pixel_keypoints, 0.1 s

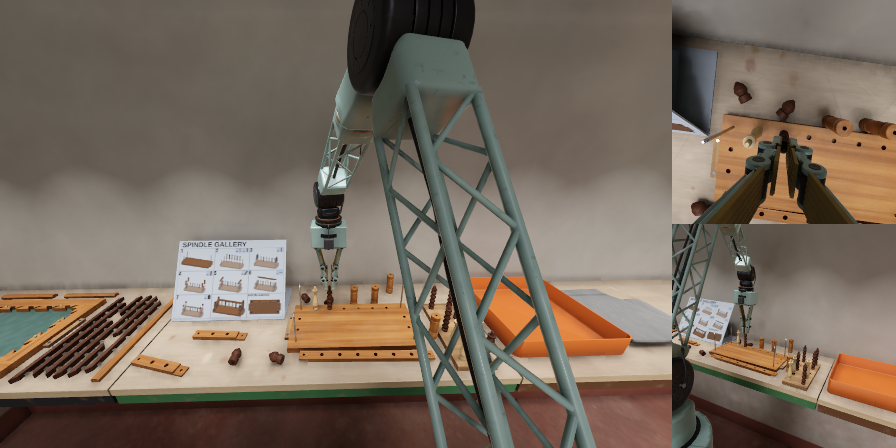R -24 222 838, 0 94 34, 100 -1 3, 8. Base. Head -21 20. Camera 1482, 0 -94 -34

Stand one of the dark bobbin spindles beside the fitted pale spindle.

R492549506491592506495592506 B500500500
